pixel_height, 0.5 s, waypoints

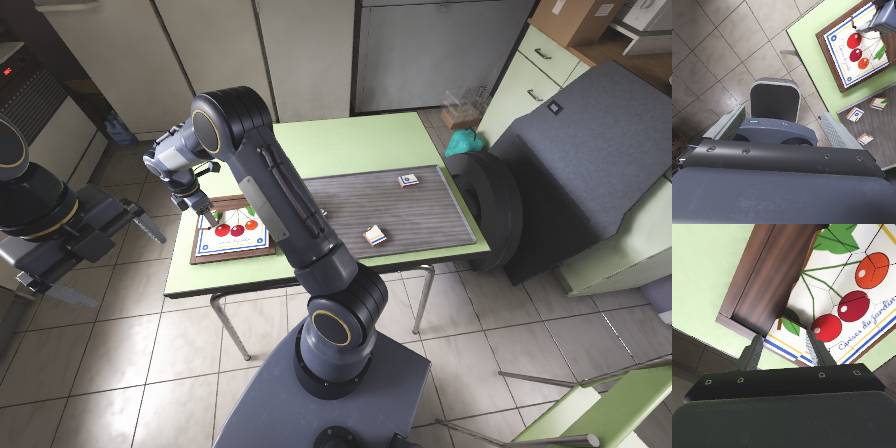R -384 642 468, 0 100 0, 73 0 -68, 62. L -319 368 176, 0 100 0, 49 0 87, 110. Base. Head -60 55. Camera 686, 0 82 57, 100 0 0

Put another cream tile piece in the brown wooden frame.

R206217039500500500489 L123265318500500500500 B500500500 E500500
